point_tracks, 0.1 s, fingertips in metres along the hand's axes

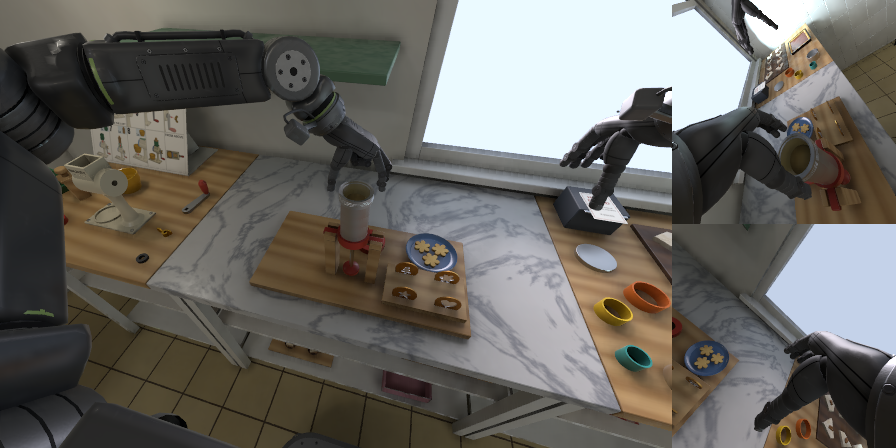R 344 -62 366, 0 70 71, 25 -69 68, 81, tips 13 -10 103, 18 89 104, 3 90 105, -11 90 102, -24 88 86. L 36 -68 452, -1 70 72, -100 6 -7, 75, tips 13 4 105, 20 -83 106, 5 -83 106, -8 -34 54, -18 -33 48. Base. Head 14 46. Camera 1359, 0 -70 -72
0: (656.9, 86.8, 0.280)
1: (596.8, 201.7, 0.332)
2: (568.6, 159.8, 0.400)
3 thumb: (0.013, -0.010, 0.103)
4 index: (0.018, 0.089, 0.104)
5 middle: (0.003, 0.090, 0.105)
6 ring: (-0.011, 0.090, 0.102)
7 little: (-0.024, 0.088, 0.086)
10: (361.4, 114.4, 0.366)
11: (328.3, 184.8, 0.449)
12: (382.6, 182.2, 0.455)
13 thumb: (0.013, 0.004, 0.105)
14 index: (0.020, -0.083, 0.106)
15 middle: (0.005, -0.083, 0.106)
16 ring: (-0.008, -0.034, 0.054)
17 little: (-0.018, -0.033, 0.048)
base: (0.000, 0.000, 0.000)
head: (0.251, 0.796)

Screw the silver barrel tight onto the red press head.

0: (657.4, 86.8, 0.280)
1: (597.1, 201.7, 0.332)
2: (568.9, 159.7, 0.400)
10: (360.6, 113.3, 0.364)
11: (333.4, 192.9, 0.432)
12: (377.2, 173.7, 0.469)
13 thumb: (0.013, 0.005, 0.105)
15 middle: (0.005, -0.082, 0.106)
16 ring: (-0.008, -0.034, 0.055)
17 little: (-0.018, -0.033, 0.050)
